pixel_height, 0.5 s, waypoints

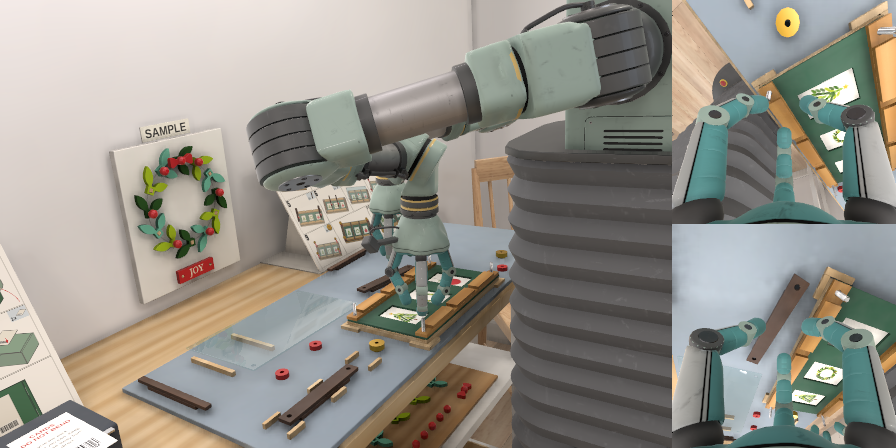R 85 420 1178, 0 100 0, 68 0 -73, 45, tips 0 -31 147, 26 15 147, -26 15 147. L 103 415 914, -3 100 0, -80 -3 59, 39, tips 0 28 147, 23 -14 147, -24 -14 147. Base. Camera 492, -3 28 96, 100 9 0

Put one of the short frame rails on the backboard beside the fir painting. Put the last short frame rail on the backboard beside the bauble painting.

R384257066500500500501t500501500i500500500m500500500 L326356074500500497501t500500500i500500500m500500500 B500500500
